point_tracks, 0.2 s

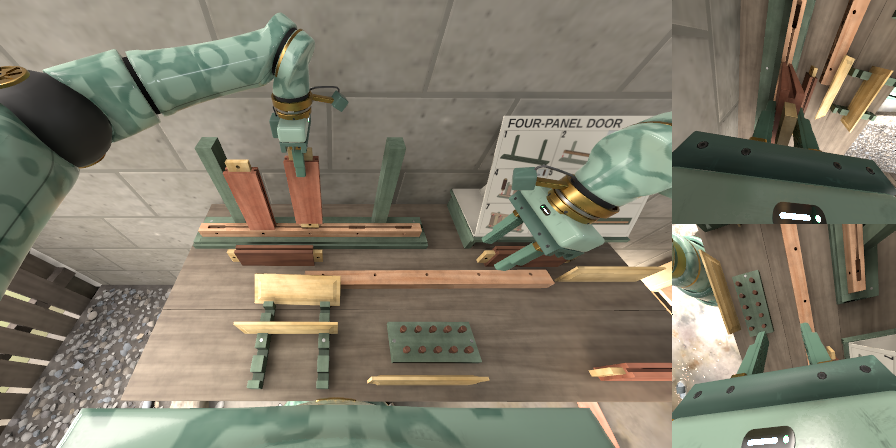R 290 48 411, -29 60 75, 0 -78 62, 46. L -77 -128 510, -1 62 78, -1 78 -62, 24. Base. Head 0 51. Camera 600, 0 -62 -78
0: (566.7, 206.2, 0.321)
1: (505.3, 266.4, 0.391)
2: (489.2, 234.9, 0.432)
10: (293.2, 111.6, 0.416)
11: (299.5, 172.0, 0.497)
12: (301.5, 159.6, 0.524)
base: (0.000, 0.000, 0.000)
head: (-0.001, 0.898)

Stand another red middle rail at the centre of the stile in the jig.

0: (566.9, 206.2, 0.321)
1: (505.3, 266.4, 0.390)
2: (489.3, 234.9, 0.431)
10: (292.8, 112.5, 0.417)
11: (299.5, 171.2, 0.501)
12: (301.0, 161.7, 0.522)
head: (-0.004, 0.896)
